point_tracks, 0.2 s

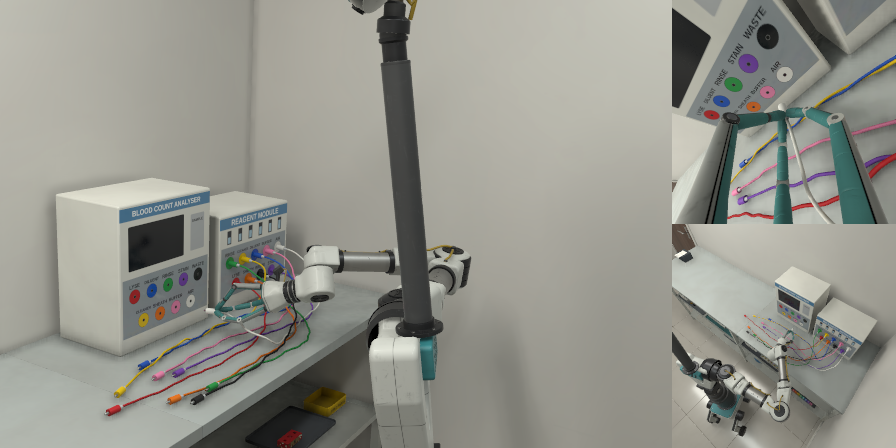R -308 227 1912, -91 25 33, 35 90 28, 1, tips 0 -4 198, 8 5 200, -8 1 199. Base. Camera 1660, 6 -97 -23
0: (258.3, 299.0, 1.873)
1: (216.8, 305.5, 1.909)
2: (220.0, 312.4, 1.915)
3: (0.000, -0.004, 0.198)
4: (0.008, 0.005, 0.200)
5: (-0.008, 0.001, 0.199)
base: (0.000, 0.000, 0.000)

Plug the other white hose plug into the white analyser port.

0: (261.5, 298.4, 1.858)
1: (217.4, 310.5, 1.871)
2: (220.7, 316.8, 1.878)
3: (0.000, 0.004, 0.195)
4: (-0.006, -0.004, 0.193)
5: (0.007, -0.004, 0.194)
